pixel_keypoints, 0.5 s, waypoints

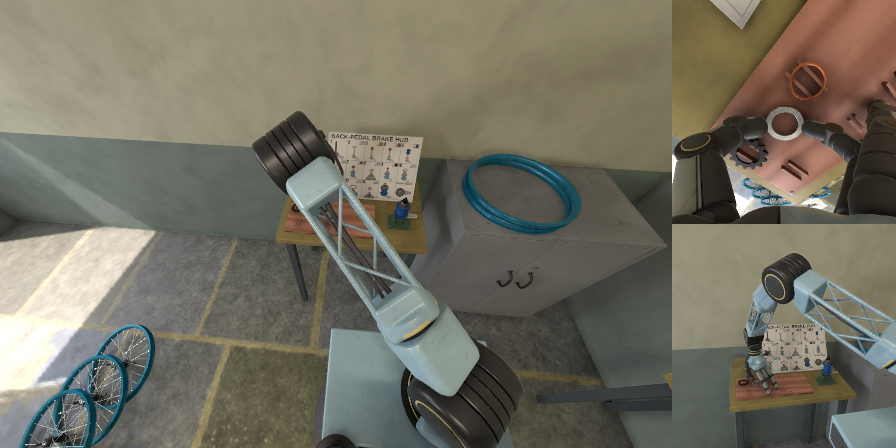R -105 -64 1129, 6 57 82, 56 66 -50, 42, tips 0 -32 159, 30 112 167, 0 32 161, -30 116 164. Camera 867, 0 -61 -79

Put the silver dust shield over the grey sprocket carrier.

R473444478474466477480476484t500504498i500490506m500494498r500488508
